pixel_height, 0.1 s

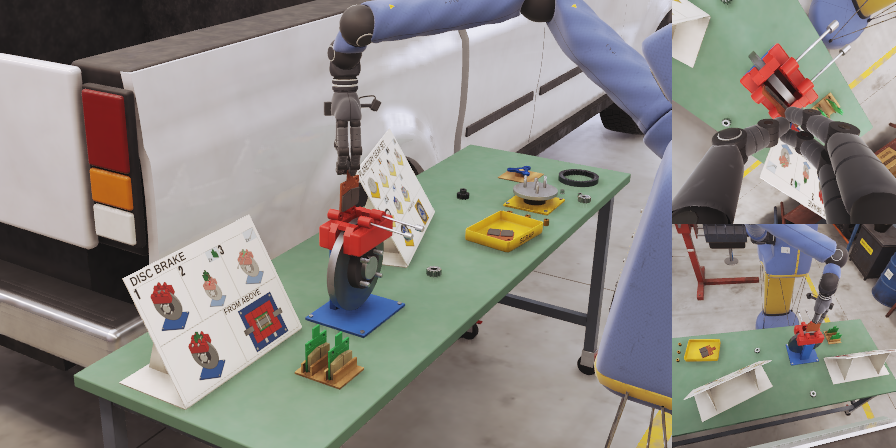R 22 741 2154, 1 99 -14, 21 -14 -97, 0, tips 0 -4 174, 15 10 178, -15 4 175. Base. Camera 1125, 0 38 92, 100 0 0

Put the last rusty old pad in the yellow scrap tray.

R344162393500500500500t500521488i500478488m500486493 B500500500
